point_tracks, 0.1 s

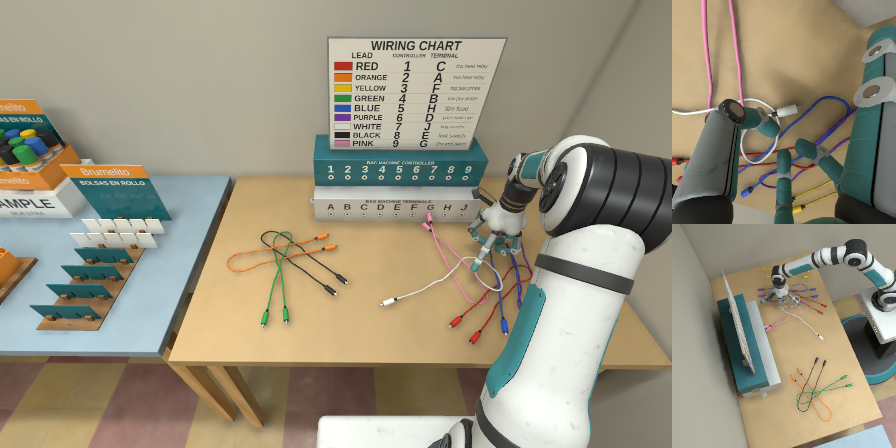R 431 59 870, 0 70 71, 92 27 -27, 27, tips 0 -22 132, 113 -37 129, 13 17 133, -13 18 133, -111 -36 131. Base. Head 0 45. Camera 1557, 0 -71 -71
0: (505.9, 213.0, 0.785)
1: (480.4, 241.8, 0.877)
2: (498.2, 246.7, 0.864)
3: (0.000, -0.022, 0.132)
4: (0.113, -0.037, 0.129)
5: (0.013, 0.017, 0.133)
6: (-0.013, 0.018, 0.133)
7: (-0.111, -0.036, 0.131)
base: (0.000, 0.000, 0.000)
head: (0.001, 0.785)

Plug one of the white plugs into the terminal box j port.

0: (501.2, 217.5, 0.806)
1: (476.9, 244.4, 0.899)
2: (494.0, 250.8, 0.882)
3: (0.000, -0.022, 0.133)
7: (-0.113, -0.037, 0.129)
